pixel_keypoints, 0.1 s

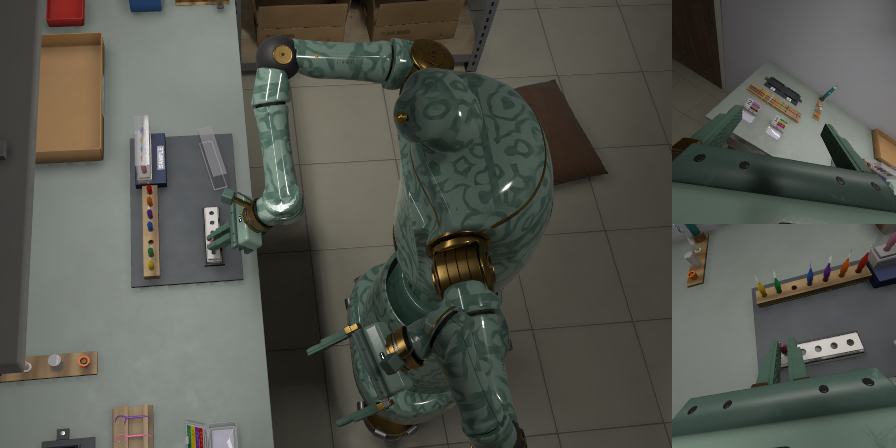R -261 39 1949, -75 40 52, -12 -86 49, 11. L -9 256 1447, -85 45 27, -39 -89 25, 110. Base. Camera 2573, 8 -50 -86

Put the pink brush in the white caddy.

R417493502378534502378520501 L558692500 B500500500
